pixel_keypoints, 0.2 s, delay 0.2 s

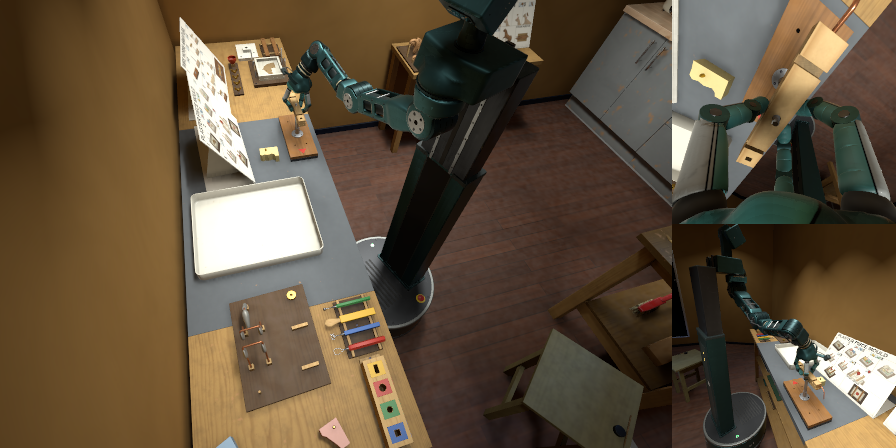R -156 -485 1424, -12 58 81, 94 -18 27, 31, tips 0 -29 152, 19 11 150, -18 10 150. Base. Camera 1863, 6 -57 -82

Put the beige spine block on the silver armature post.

R463288503455328502469326504t500499500i501501500m499501500 B500500500
